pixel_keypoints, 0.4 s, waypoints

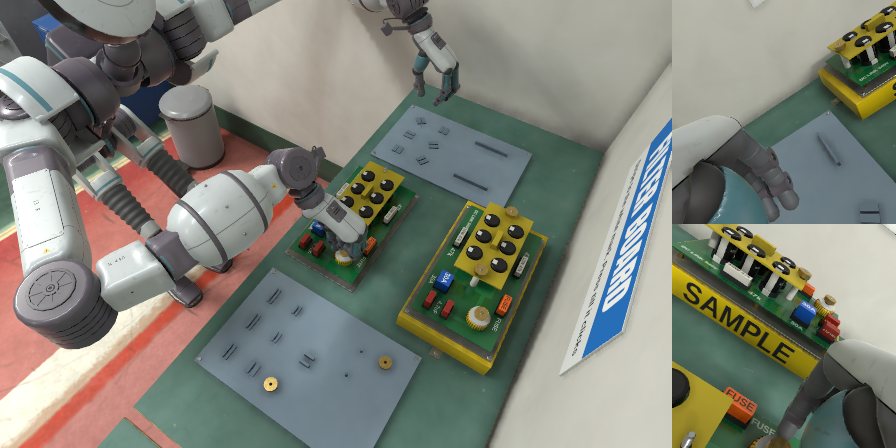R 21 59 1011, 2 60 80, 84 43 -34, 14, tips 20 34 153, 24 80 155, 9 56 87. L 256 -352 1177, -1 59 80, -84 -44 32, 29, tips 22 -33 153, 34 -82 155, 9 -83 154. Base. Camera 1721, 2 -58 -81

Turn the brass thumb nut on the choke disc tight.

R508489500504532499513539502t482507499i517494500m500500500 L602245500584299501602311499t500500500i500500500m500500500 B500500500
